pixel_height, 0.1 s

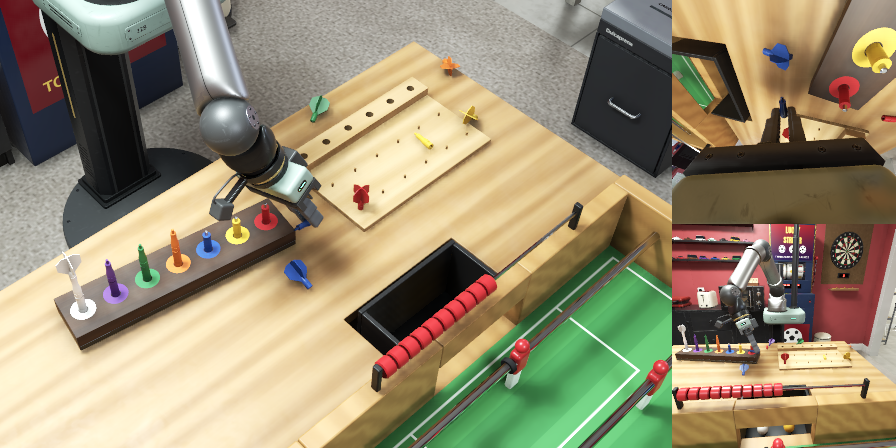R -23 1047 916, 46 88 9, -71 31 63, 11. Base. Camera 1130, 1 76 65, 100 -1 0

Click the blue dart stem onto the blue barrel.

R284209100465485506489 B500500500
